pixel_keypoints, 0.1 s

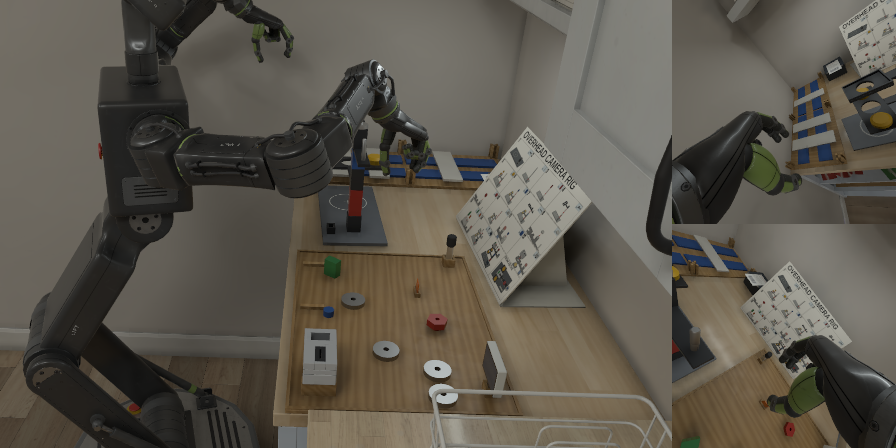R 136 -119 1370, -4 89 45, 90 -17 41, 52, tips 15 14 125, 23 82 126, 6 80 126, -10 40 66, -21 39 60. L -169 -459 1777, 11 85 52, -93 27 -26, 60, tips 15 -10 124, 24 -84 126, 6 -85 126, -10 -40 66, -21 -39 59. Base. Camera 1667, 5 -89 -46

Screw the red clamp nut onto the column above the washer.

R578361481559448481585441481t500506499i500496499m500496499r500500498l500501498 L430180500425251501450243499t500500500i500500500m500499500r500500500l500500499 B500500500
